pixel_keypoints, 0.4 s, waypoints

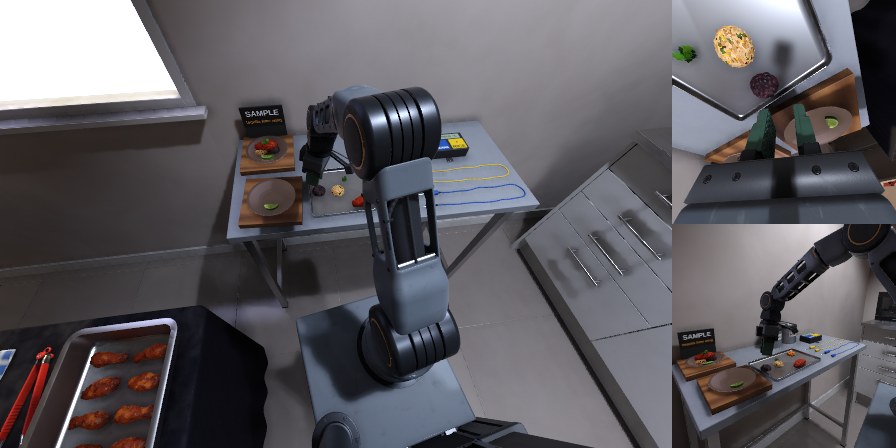R -65 -139 760, -18 58 80, -29 74 -60, 25. Base. Camera 645, 0 -56 -83

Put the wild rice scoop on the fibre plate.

R509387541502423540496437545 B500500500
